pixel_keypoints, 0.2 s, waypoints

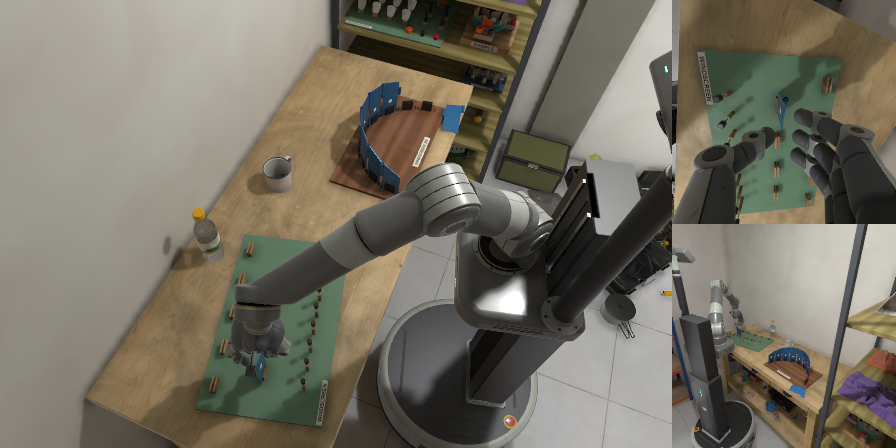R -181 294 1218, -12 53 84, -98 -19 -2, 22, tips 0 -24 176, 30 21 178, 0 21 178, -30 21 178. Base. Camera 1338, 0 -55 -83

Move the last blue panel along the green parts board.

R421666504428694504413690504t500500500i500500500m500499500r500500500 B500500500
